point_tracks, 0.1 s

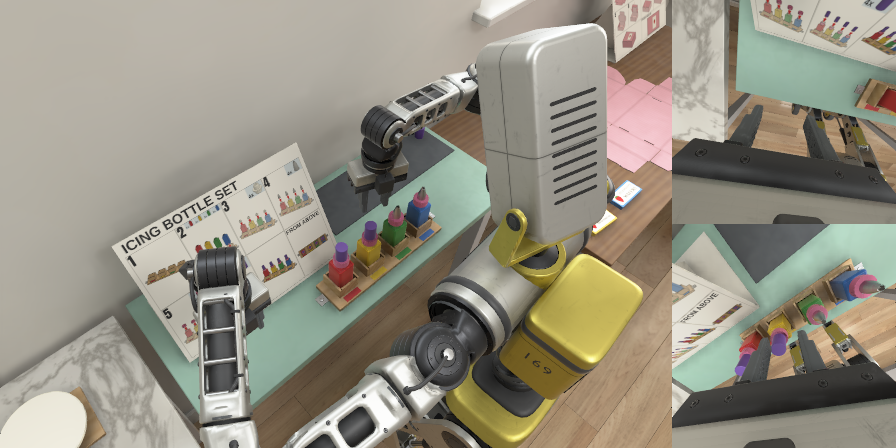R 81 -45 986, -1 61 79, 94 -28 22, 38. L -163 191 806, -1 61 79, 74 -52 41, 57. Base. Camera 947, 0 -61 -79
0: (377.4, 161.6, 0.891)
1: (360.2, 205.3, 0.980)
2: (385.3, 198.1, 0.992)
10: (229.8, 299.5, 0.711)
11: (259.5, 318.9, 0.822)
12: (222.7, 346.6, 0.790)
base: (0.000, 0.000, 0.000)

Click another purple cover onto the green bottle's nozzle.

0: (380.2, 149.0, 0.934)
1: (363.6, 192.0, 1.023)
2: (387.6, 185.2, 1.036)
10: (229.9, 299.2, 0.711)
11: (259.6, 318.7, 0.822)
12: (222.8, 346.3, 0.790)
